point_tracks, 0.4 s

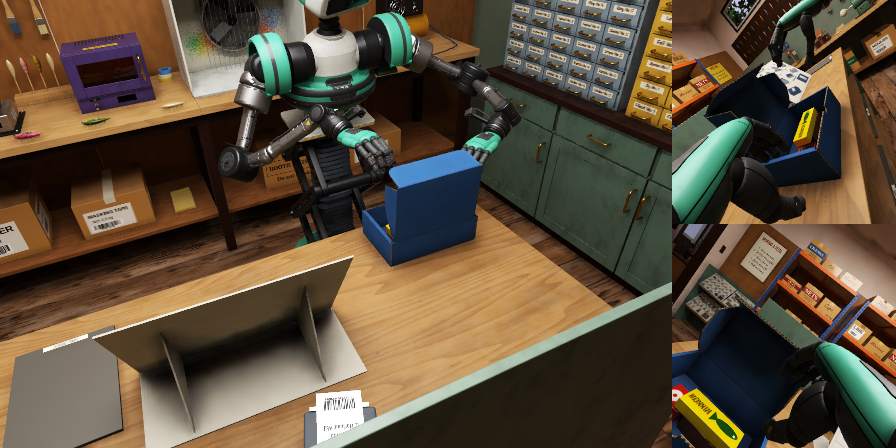R 114 -133 1190, 43 90 8, 49 -16 -86, 56, tips 15 11 125, 21 83 126, 4 83 125, -13 83 122, -28 86 110. L 354 -132 1316, -27 93 26, 64 -3 77, 57, tips 15 -11 125, 21 -83 126, 4 -83 126, -13 -83 122, -28 -85 109. Base. Camera 1584, -6 -81 -58
0: (360.1, 126.0, 1.181)
1: (372.2, 173.6, 1.223)
2: (389.6, 165.9, 1.158)
3: (0.015, 0.011, 0.125)
4: (0.021, 0.083, 0.126)
5: (0.004, 0.083, 0.125)
6: (-0.013, 0.083, 0.122)
7: (-0.028, 0.086, 0.110)
10: (478.0, 132.9, 1.286)
11: (468.9, 176.0, 1.346)
12: (457.0, 174.7, 1.287)
13: (0.015, -0.011, 0.125)
14: (0.021, -0.083, 0.126)
15: (0.004, -0.083, 0.126)
16: (-0.013, -0.083, 0.122)
17: (-0.028, -0.085, 0.109)
base: (0.000, 0.000, 0.000)

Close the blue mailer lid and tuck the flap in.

0: (362.8, 121.8, 1.186)
1: (374.8, 170.2, 1.229)
2: (394.2, 159.5, 1.152)
3: (0.015, 0.005, 0.125)
4: (0.021, 0.089, 0.126)
5: (0.004, 0.089, 0.126)
6: (-0.013, 0.089, 0.122)
7: (-0.028, 0.091, 0.109)
10: (478.0, 133.0, 1.286)
11: (469.0, 176.0, 1.346)
12: (457.0, 174.7, 1.287)
